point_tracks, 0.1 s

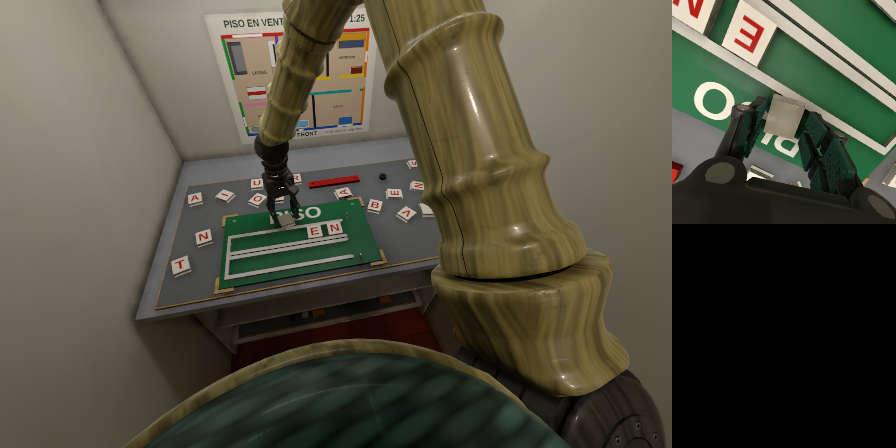R -163 -33 826, 1 73 68, -90 31 -32, 53. Head -25 48. Camera 649, 0 -67 -74
0: (277.7, 180.8, 0.745)
1: (294.5, 209.3, 0.838)
2: (272.5, 216.0, 0.815)
head: (-0.436, 0.839)

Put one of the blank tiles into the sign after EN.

0: (277.7, 181.0, 0.746)
1: (294.5, 209.4, 0.839)
2: (272.5, 216.1, 0.816)
